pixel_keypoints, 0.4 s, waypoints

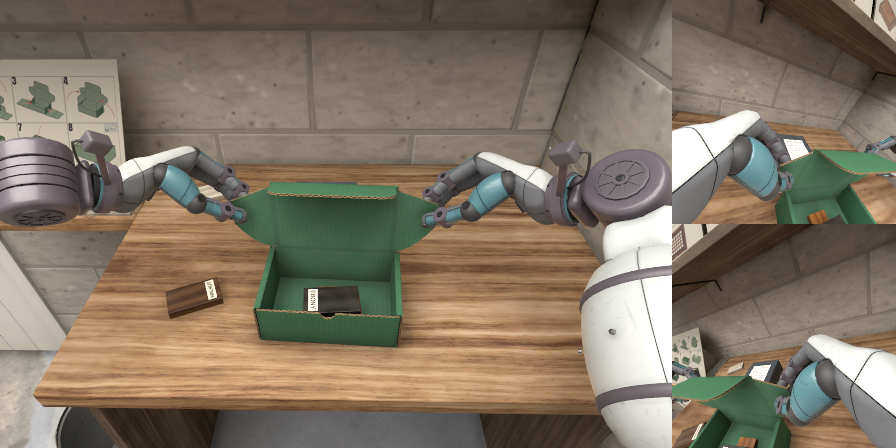R 142 -18 641, -78 44 44, 6 -65 75, 9, tips 22 44 152, 29 72 154, 6 74 154. L -148 -25 651, 79 49 36, -6 65 -76, 9, tips 22 -45 152, 30 -74 154, 6 -73 154. Base. Camera 1379, -1 -76 -65

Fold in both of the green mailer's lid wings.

R671421500595487505593474495t501508499i500493498m500496500 L328410498400481501404467496t500494499i500503499m500502499 B500500500
